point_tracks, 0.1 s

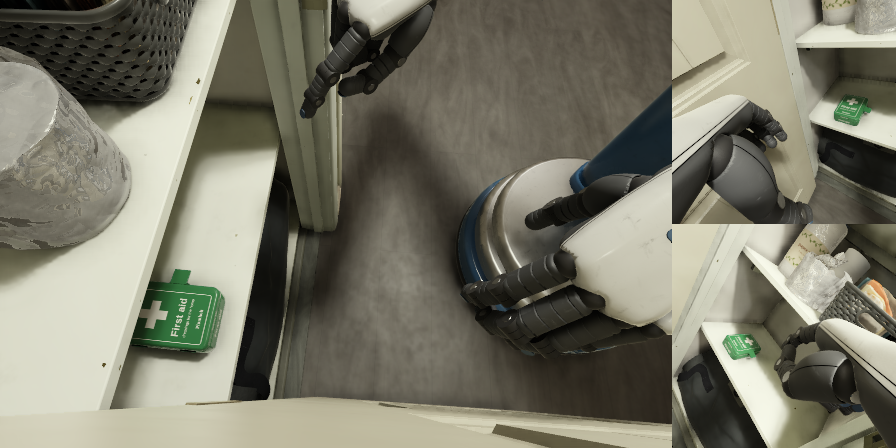R 32 -194 545, -26 49 84, -85 29 -43, 0, tips 46 111 134, 41 156 172, 8 57 91, -14 54 84, -31 53 77. L 194 37 416, -27 21 94, 67 -66 34, 104, tips 22 -3 177, 30 -129 178, 6 -129 178, -18 -130 173, -39 -134 152. Camera 745, -1 -41 -91
0: (388.0, 8.6, 0.445)
1: (362.6, 87.5, 0.549)
2: (351.1, 89.4, 0.541)
3: (0.046, 0.111, 0.134)
4: (0.041, 0.156, 0.172)
5: (0.008, 0.057, 0.091)
6: (-0.014, 0.054, 0.084)
7: (-0.031, 0.053, 0.077)
10: (617.6, 238.2, 0.303)
11: (539.1, 219.5, 0.437)
12: (480.7, 297.4, 0.395)
13: (0.022, -0.003, 0.177)
14: (0.030, -0.129, 0.178)
15: (0.006, -0.129, 0.178)
16: (-0.018, -0.130, 0.173)
17: (-0.039, -0.134, 0.152)

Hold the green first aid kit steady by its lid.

0: (373.5, 11.9, 0.421)
1: (340.9, 94.5, 0.521)
2: (328.4, 94.4, 0.511)
6: (-0.015, 0.054, 0.084)
7: (-0.031, 0.053, 0.078)
10: (605.2, 235.8, 0.282)
11: (511.1, 206.6, 0.413)
12: (454.0, 290.5, 0.369)
13: (0.022, -0.004, 0.177)
14: (0.030, -0.129, 0.177)
15: (0.006, -0.128, 0.178)
16: (-0.018, -0.128, 0.173)
17: (-0.039, -0.135, 0.152)
